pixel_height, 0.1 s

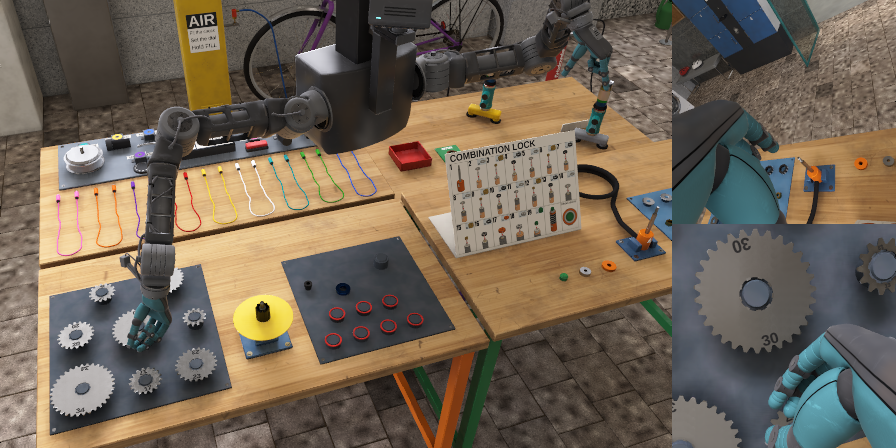R -452 1214 970, -45 55 -70, 32 84 45, 14, tips 14 32 124, 23 61 126, 6 61 125, -10 40 66. L 672 816 1544, 0 100 -1, -75 1 67, 72, tips 15 12 123, 15 -106 124, 6 -44 74, -10 -40 66. Base. Camera 1303, 1 65 76, 100 -2 0

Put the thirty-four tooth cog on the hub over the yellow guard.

R118348076503512500500t500501500i500500500m500500500r500500499 L585078488500500500499t500500500i500500500m500500500r500500500 B500500500
